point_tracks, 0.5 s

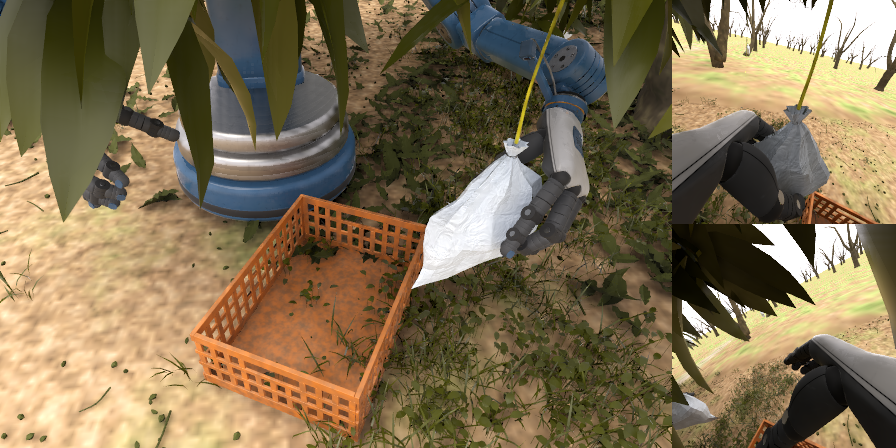R -306 -109 752, 87 48 14, -20 59 -78, 136, tips 21 -15 175, 30 148 177, 6 149 178, -18 150 173, -40 147 146. L 237 -12 725, -69 66 32, -26 -63 73, 94, tips 21 -15 177, 29 -141 179, 6 -120 178, -17 -113 173, -39 -119 155. Camera 956, -1 -76 -64
0: (73.2, 116.7, 0.735)
1: (167.3, 133.5, 0.813)
2: (116.3, 180.3, 0.691)
3: (0.021, -0.015, 0.175)
4: (0.030, 0.148, 0.177)
5: (0.006, 0.149, 0.178)
6: (-0.018, 0.150, 0.173)
7: (-0.040, 0.147, 0.146)
10: (553.1, 161.0, 0.688)
11: (471.0, 193.7, 0.767)
12: (508.2, 239.1, 0.684)
13: (0.021, -0.015, 0.177)
14: (0.029, -0.141, 0.179)
15: (0.006, -0.120, 0.178)
16: (-0.017, -0.113, 0.173)
17: (-0.039, -0.119, 0.155)

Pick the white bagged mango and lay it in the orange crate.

0: (73.1, 116.7, 0.735)
1: (167.2, 133.6, 0.813)
2: (116.1, 180.3, 0.691)
10: (553.6, 160.8, 0.687)
11: (475.4, 198.5, 0.757)
12: (503.7, 233.0, 0.693)
13: (0.023, -0.045, 0.172)
14: (0.029, -0.129, 0.181)
15: (0.006, -0.107, 0.176)
16: (-0.017, -0.125, 0.173)
17: (-0.039, -0.128, 0.154)
